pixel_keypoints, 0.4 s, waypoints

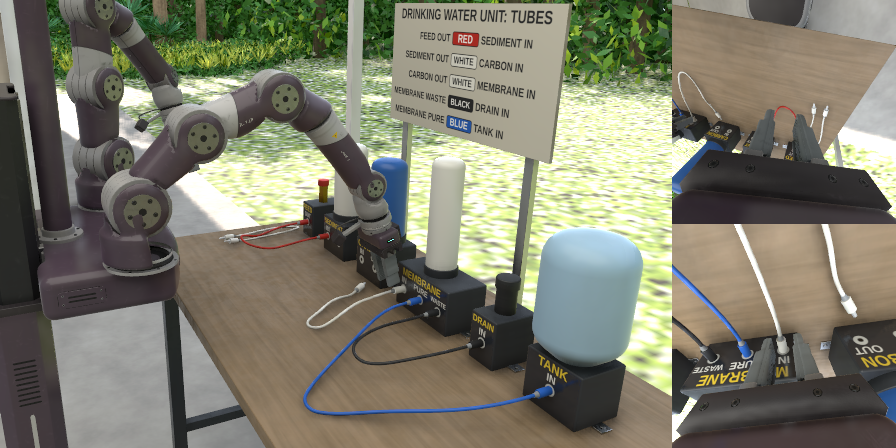R 114 115 1408, 23 88 42, -48 -27 83, 28. L -363 -144 1613, 27 94 23, -41 -10 91, 28. Base. Camera 636, 2 -95 -32

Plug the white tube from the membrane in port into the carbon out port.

R523501533539572543522564535 L340344500 B500500500
